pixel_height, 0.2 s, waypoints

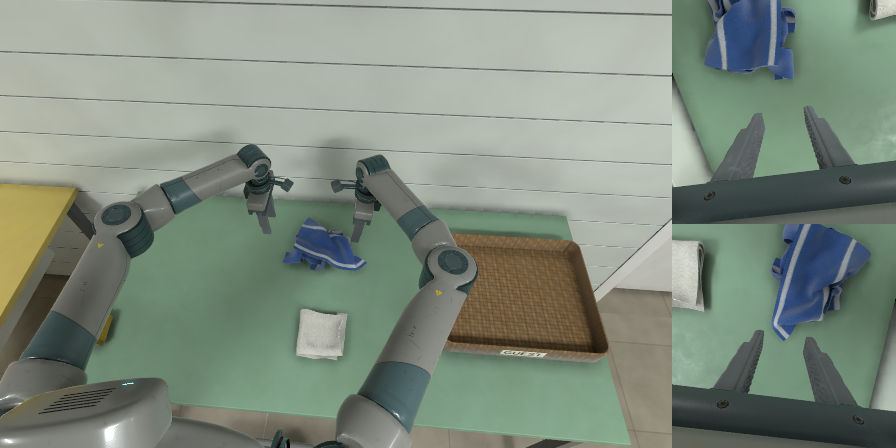R 42 1028 715, -14 99 0, 12 2 99, 52. L -221 1027 747, 1 100 0, -13 0 -99, 52. Base. Camera 1228, -1 81 58, 100 2 0

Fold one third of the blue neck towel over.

R355229200501500499500 L268221201500500500500 B500500500
